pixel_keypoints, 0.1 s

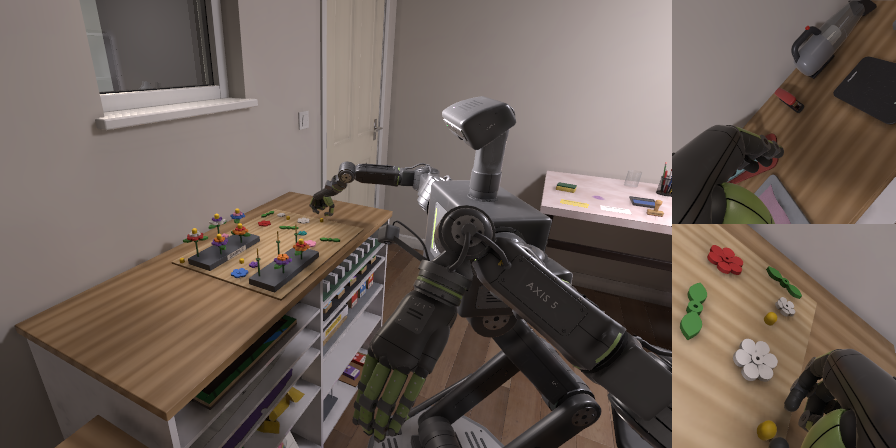R -56 -34 1601, -1 92 39, -85 -22 49, 14, tips 18 27 106, 17 67 108, 6 44 75, -10 40 66, -21 39 59. L 73 217 509, -1 92 39, 70 -27 66, 96, tips 15 12 123, 21 -106 124, 4 -106 125, -13 -107 122, -28 -104 102. Base. Camera 637, 1 -92 -40

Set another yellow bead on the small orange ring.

R485445503489488503482486503t500500500i500500500m500500500r500500500l501499500 L562633499580713500526787500 B500500500
